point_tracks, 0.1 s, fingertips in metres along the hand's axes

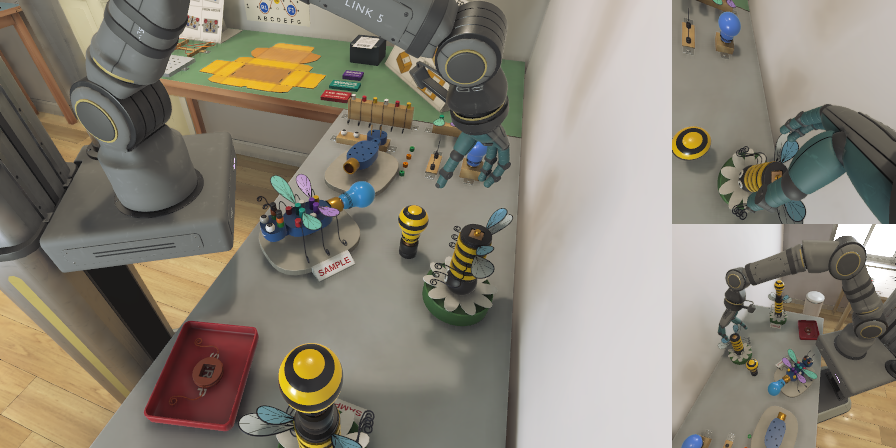R 192 -66 563, -21 73 66, 91 -10 40, 73, tips 12 -3 105, 20 82 105, 6 82 105. Base. Camera 594, -2 -72 -70
0: (504.6, 103.2, 0.484)
1: (439.2, 180.2, 0.545)
2: (487.6, 176.9, 0.582)
3 thumb: (0.012, -0.003, 0.105)
4 index: (0.020, 0.082, 0.105)
5 middle: (0.006, 0.082, 0.105)
base: (0.000, 0.000, 0.000)

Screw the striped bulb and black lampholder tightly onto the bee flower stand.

0: (488.9, 97.4, 0.511)
1: (431.6, 176.4, 0.556)
2: (470.7, 170.1, 0.607)
4 index: (0.020, 0.083, 0.105)
